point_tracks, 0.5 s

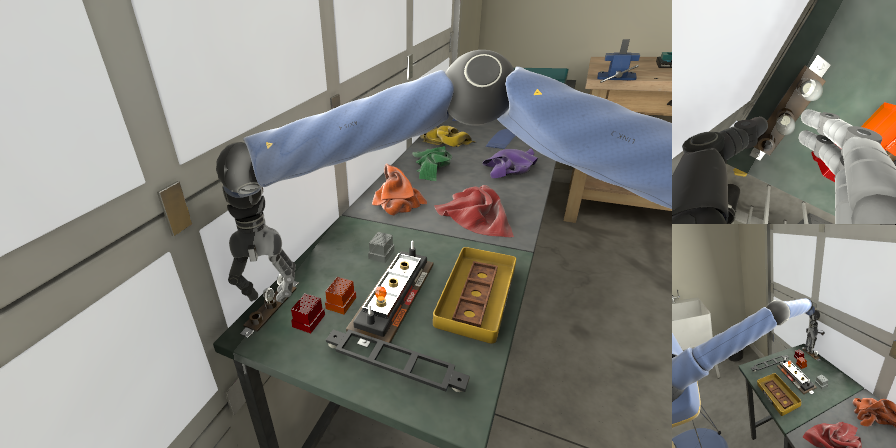R -160 156 971, 10 85 52, 99 -10 -2, 43, tips 0 -33 177, 15 32 178, -15 32 178. Base. Camera 1465, -9 -86 -51
0: (255.9, 247.7, 0.910)
1: (252.5, 291.6, 0.972)
2: (279.3, 289.1, 0.971)
3: (0.000, -0.033, 0.177)
4: (0.015, 0.032, 0.178)
5: (-0.015, 0.032, 0.178)
base: (0.000, 0.000, 0.000)

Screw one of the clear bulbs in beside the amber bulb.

0: (256.8, 247.1, 0.916)
1: (258.2, 290.6, 0.977)
2: (274.5, 289.1, 0.976)
3: (0.000, -0.022, 0.177)
4: (0.015, 0.021, 0.178)
5: (-0.015, 0.019, 0.178)
